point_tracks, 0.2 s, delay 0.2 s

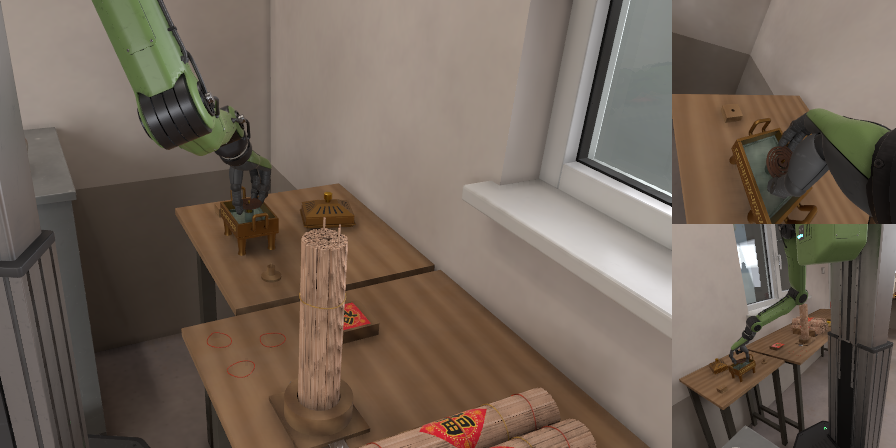R -184 -46 1409, -3 90 43, 46 -37 80, 49, tips 15 14 125, 24 78 125, 6 78 125, -10 41 58. Base. Camera 691, 4 -89 -45
0: (246.4, 147.4, 1.357)
1: (238.7, 206.9, 1.382)
2: (257.1, 195.6, 1.437)
3: (0.015, 0.014, 0.125)
4: (0.024, 0.078, 0.125)
5: (0.006, 0.078, 0.125)
6: (-0.010, 0.041, 0.058)
base: (0.000, 0.000, 0.000)

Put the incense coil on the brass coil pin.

0: (246.5, 147.6, 1.357)
1: (238.1, 207.5, 1.380)
2: (257.8, 195.4, 1.439)
3: (0.016, 0.011, 0.125)
4: (0.024, 0.081, 0.125)
5: (0.006, 0.081, 0.125)
6: (-0.010, 0.041, 0.057)
